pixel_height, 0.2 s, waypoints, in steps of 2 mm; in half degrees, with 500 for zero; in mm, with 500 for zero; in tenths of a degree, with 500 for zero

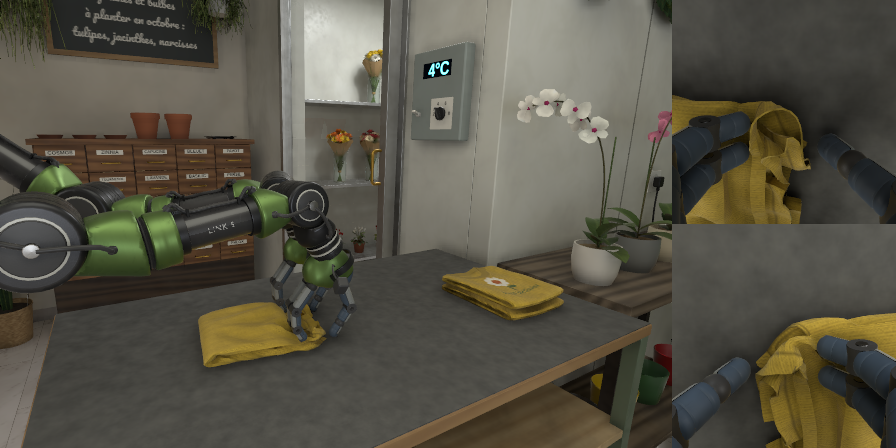R -29 340 660, -16 99 -1, -91 -15 -38, 46, tips 0 -32 145, 12 31 147, -12 31 147. L -73 340 772, -13 99 -11, 92 16 35, 46, tips 0 32 145, 12 -31 146, -12 -31 146. Base. Camera 1166, 0 22 98, 100 -1 0

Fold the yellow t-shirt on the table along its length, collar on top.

R317330411500500500501t500500500i500500500m500500500 L298305411500500500501t500500500i500500500m500500500 B500500500
